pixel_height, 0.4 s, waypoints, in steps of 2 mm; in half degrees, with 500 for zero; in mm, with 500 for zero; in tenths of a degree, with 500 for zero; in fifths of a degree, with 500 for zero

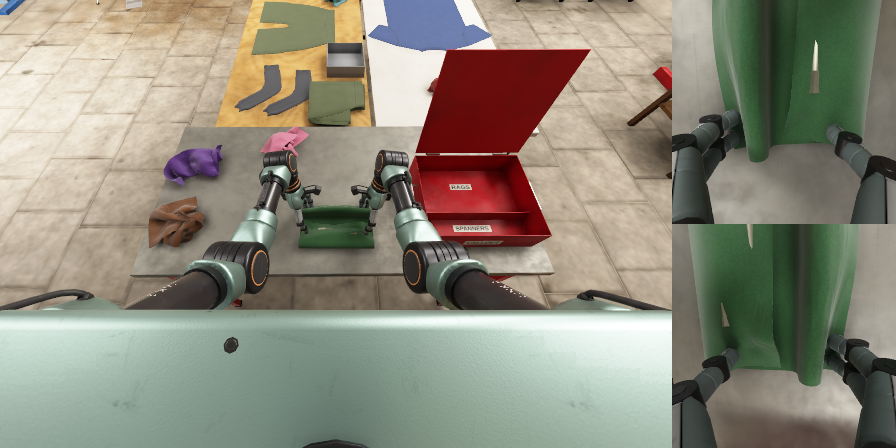R 101 749 402, -20 96 -19, -2 19 98, 91, tips 0 -56 146, 12 51 146, -12 53 146. L -100 749 403, 21 96 -18, -2 -18 -98, 87, tips 0 52 145, 12 -52 147, -12 -52 146. Base. Head 0 63. Camera 1637, 0 89 45, 100 0 0

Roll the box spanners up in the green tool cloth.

R364216443501500500488t500506500i500494500m500493501 L306216443501500500481t500492500i500508500m500509500 B500500500 E500500
